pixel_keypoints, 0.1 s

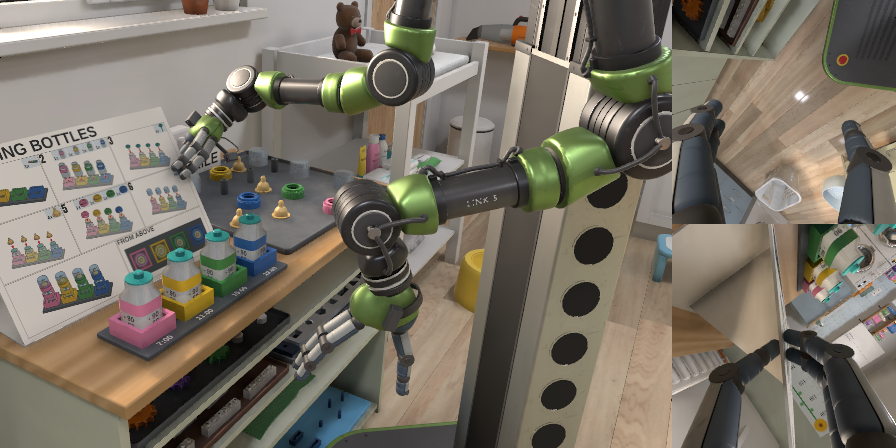R -304 -105 1256, -32 71 -62, 73 -23 -64, 1, tips 0 -10 145, 12 7 147, -12 8 147. L 24 204 873, -34 87 34, 92 25 29, 126, tips 0 75 145, 12 -74 147, -12 -74 147. Base. Camera 592, 5 -91 -41

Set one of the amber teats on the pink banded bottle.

R371361500339421501347415498t500497500i500504500m500504500 L550614500 B500500500
